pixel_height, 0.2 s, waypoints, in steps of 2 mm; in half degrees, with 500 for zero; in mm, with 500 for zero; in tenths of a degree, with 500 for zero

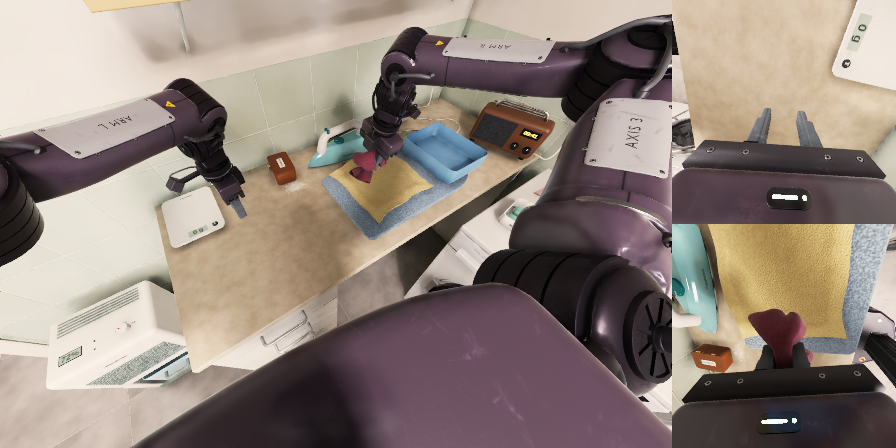R 105 437 523, -10 99 14, 57 17 -80, 17. L -267 477 384, 2 100 -5, -64 5 77, 36. Base. Camera 1491, 0 82 57, 100 0 0

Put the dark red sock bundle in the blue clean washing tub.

R370162527500501500492 L237208507 B505457496
